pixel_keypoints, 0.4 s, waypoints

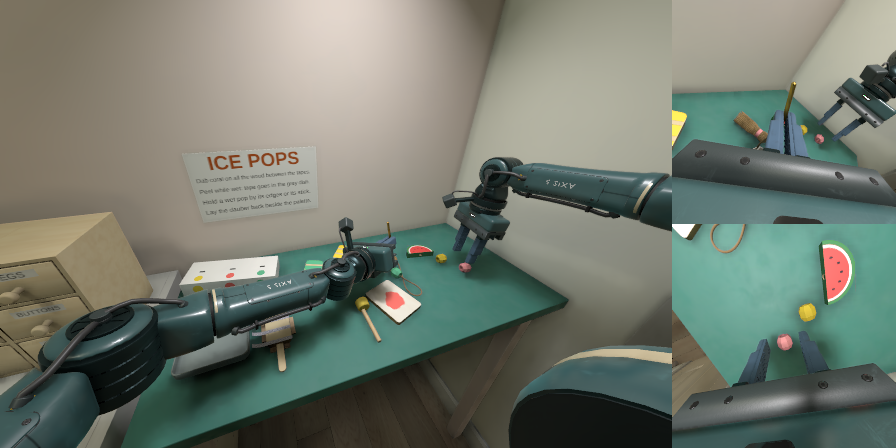R 328 73 573, -10 87 48, -15 -49 86, 41. L 135 45 564, 64 -27 72, 74 -1 -67, 4. Base. Camera 399, 0 -88 -48

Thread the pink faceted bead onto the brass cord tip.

R647482503640555504623535504 L526552500555525504549525495 B500500500
